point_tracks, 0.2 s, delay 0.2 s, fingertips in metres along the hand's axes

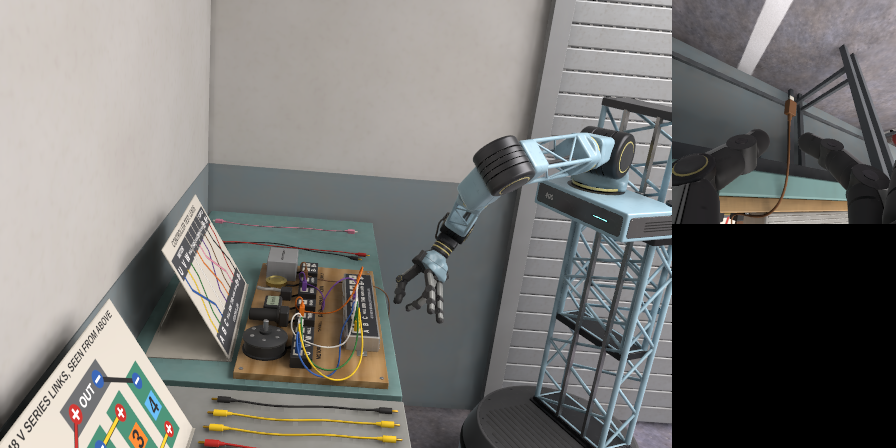R 210 232 1955, -58 81 -11, 56 31 -77, 29, tips 0 -27 176, 30 122 159, 0 25 178, -30 125 156. Base. Camera 1612, 8 -94 -32
0: (427.2, 267.7, 1.967)
1: (399.4, 296.8, 1.974)
2: (409.9, 303.3, 1.936)
3 thumb: (0.000, -0.027, 0.176)
4 index: (0.030, 0.122, 0.159)
5 middle: (0.000, 0.025, 0.178)
6 ring: (-0.030, 0.125, 0.156)
base: (0.000, 0.000, 0.000)

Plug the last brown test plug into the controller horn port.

0: (410.9, 276.8, 1.969)
1: (388.2, 310.2, 1.962)
2: (401.6, 315.5, 1.931)
4 index: (0.030, 0.126, 0.156)
5 middle: (0.000, 0.026, 0.178)
